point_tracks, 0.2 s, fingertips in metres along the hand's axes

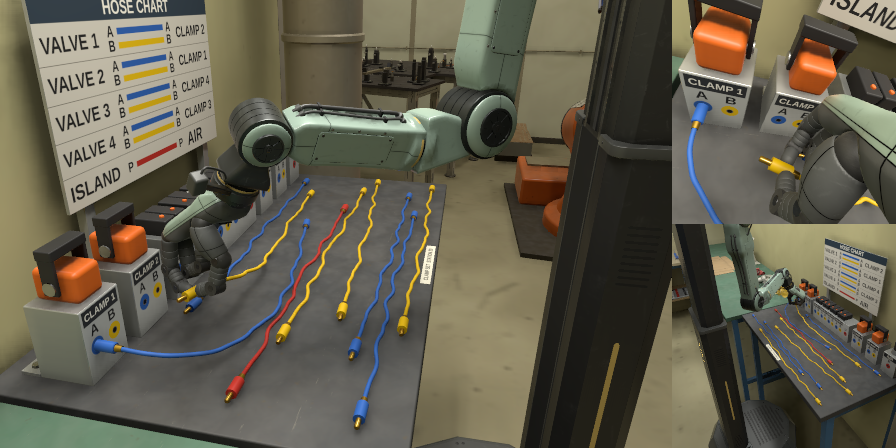R -200 106 765, 3 99 14, -81 -6 59, 0, tips 20 42 127, 25 68 130, 8 54 76, -14 52 67. Base. Camera 462, 0 -92 -39
0: (190.4, 214.2, 0.748)
1: (200.4, 297.8, 0.759)
2: (191.4, 295.9, 0.771)
3 thumb: (0.020, 0.042, 0.127)
4 index: (0.025, 0.068, 0.130)
5 middle: (0.008, 0.054, 0.076)
6 ring: (-0.014, 0.052, 0.067)
base: (0.000, 0.000, 0.000)

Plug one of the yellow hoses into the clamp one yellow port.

0: (188.2, 217.0, 0.741)
1: (194.5, 302.6, 0.746)
2: (188.2, 299.9, 0.761)
3 thumb: (0.027, 0.064, 0.116)
4 index: (0.029, 0.047, 0.118)
